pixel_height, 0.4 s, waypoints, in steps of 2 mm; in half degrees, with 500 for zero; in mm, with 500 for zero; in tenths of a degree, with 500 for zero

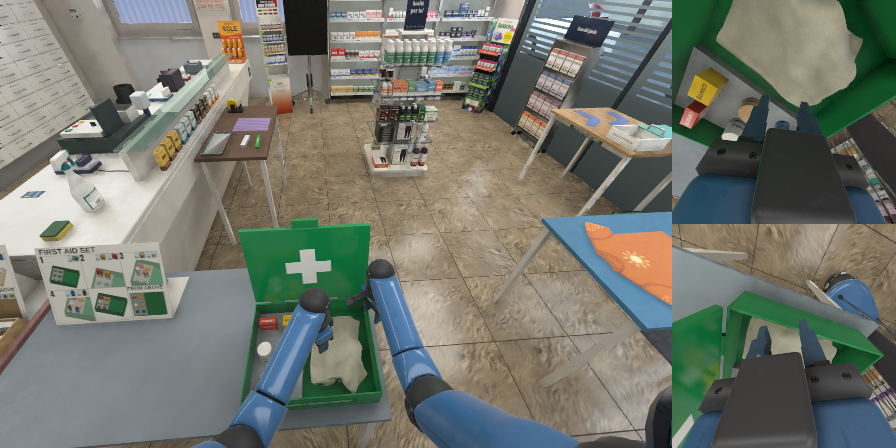R 123 829 454, 0 100 0, 57 0 -82, 42. L -53 826 359, 0 100 0, 57 0 -82, 42. Base. Camera 1748, 0 68 73, 100 0 0

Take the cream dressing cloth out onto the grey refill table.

R372312460 L318341461 B475459553
